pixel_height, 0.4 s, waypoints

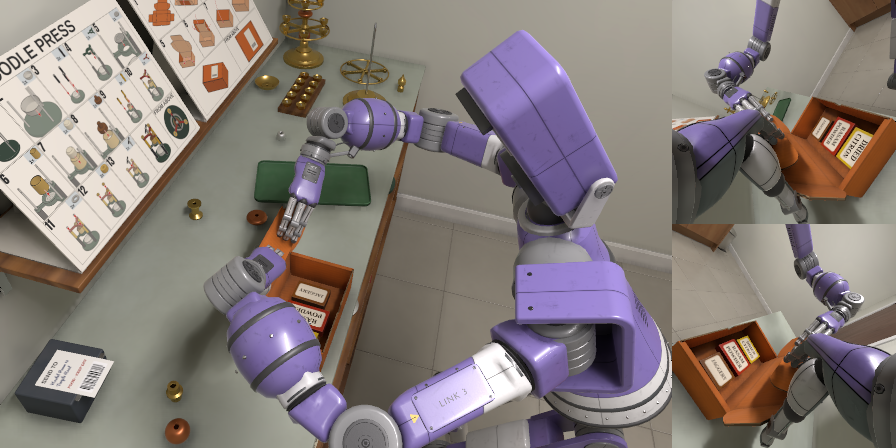R -26 803 831, -36 92 -11, -2 -13 -99, 96, tips 13 -12 123, 21 103 125, 4 103 125, -11 105 121. L -82 803 642, -24 93 29, -52 13 -84, 96, tips 13 13 123, 21 -102 126, 4 -101 126, -12 -104 121. Base. Camera 1000, 6 69 72, 100 -8 0

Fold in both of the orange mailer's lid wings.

R296226203493523492500t503501500i500503499m500503500r498503500 L270279203501476490500t504498501i500496499m501494500r498497500 B500500500
